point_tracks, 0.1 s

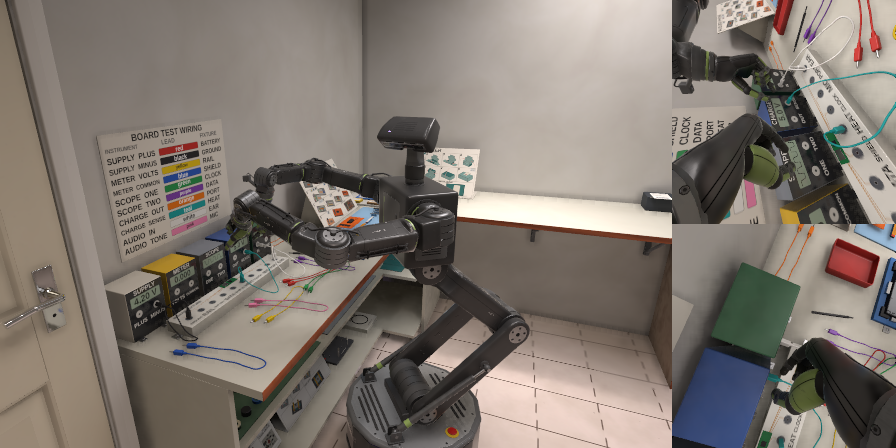R -309 39 1554, -49 86 -13, 43 37 82, 12, tips 15 28 124, 15 66 125, 6 43 74, -10 41 66, -22 39 59. L -343 70 1368, -62 73 29, -17 23 -96, 6, tips 15 -32 124, 16 -63 125, 6 -44 74, -10 -41 66, -21 -39 59. Base. Camera 665, -2 -95 -32
0: (267.7, 205.6, 1.569)
1: (248.3, 232.1, 1.541)
2: (253.5, 235.1, 1.567)
3: (0.015, 0.028, 0.124)
4: (0.015, 0.066, 0.125)
5: (0.006, 0.043, 0.074)
6: (-0.010, 0.041, 0.066)
7: (-0.022, 0.039, 0.059)
10: (249.7, 217.3, 1.334)
11: (227.2, 245.8, 1.356)
12: (230.5, 243.6, 1.381)
13: (0.015, -0.032, 0.124)
14: (0.016, -0.063, 0.125)
15: (0.006, -0.044, 0.074)
16: (-0.010, -0.041, 0.066)
17: (-0.021, -0.039, 0.059)
base: (0.000, 0.000, 0.000)

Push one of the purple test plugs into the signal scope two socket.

0: (269.0, 200.9, 1.564)
1: (249.1, 227.0, 1.535)
2: (254.4, 230.3, 1.561)
5: (0.006, 0.044, 0.073)
6: (-0.010, 0.041, 0.065)
10: (250.7, 212.9, 1.326)
11: (230.2, 243.6, 1.345)
12: (232.7, 240.2, 1.374)
13: (0.015, -0.029, 0.124)
14: (0.015, -0.065, 0.125)
15: (0.006, -0.044, 0.075)
16: (-0.010, -0.041, 0.065)
17: (-0.022, -0.039, 0.059)
